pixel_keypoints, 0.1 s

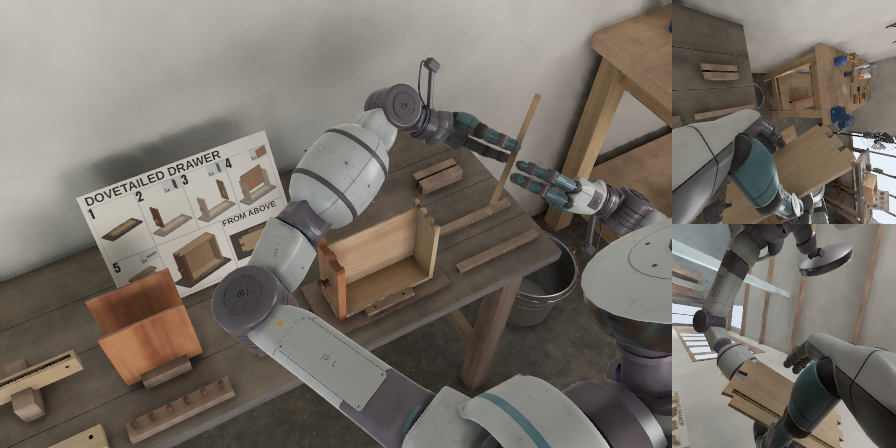R 357 -90 1255, -90 -38 19, -21 1 -98, 110, tips 21 -8 153, 30 123 155, 6 123 155. L 336 -149 1261, 91 38 -19, -21 0 -98, 84, tips 21 -6 154, 30 -110 155, 6 -110 154. Base. Camera 1266, -3 -62 -79

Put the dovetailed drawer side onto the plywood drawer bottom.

R764474492699444494705437494t500500500i500500500m500500500 L613349494672382504668388493t502469498i500521499m500512499
